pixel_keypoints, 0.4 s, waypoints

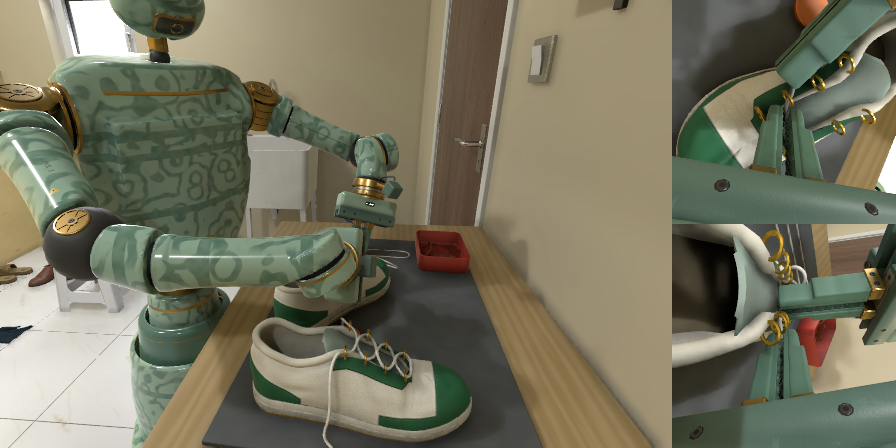R 47 77 647, 32 14 94, 9 -99 12, 2. L 38 67 692, -20 98 -7, -96 -21 -19, 5. Base. Camera 406, 0 -93 -37

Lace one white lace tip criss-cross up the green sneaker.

R504541446528565449529550450 L527446468512538464529540466 B500500500
